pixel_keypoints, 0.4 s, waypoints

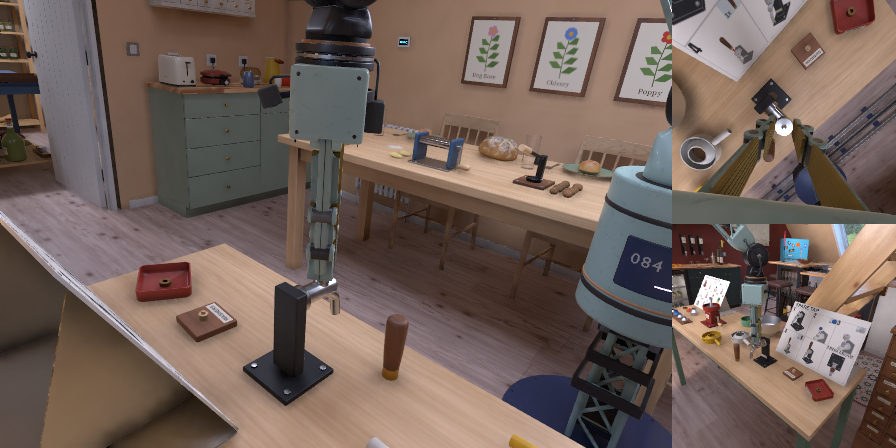R -18 42 580, -7 92 38, 9 -37 92, 33. Camera 421, 7 -92 -37

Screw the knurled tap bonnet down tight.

R491416501483556509488535493
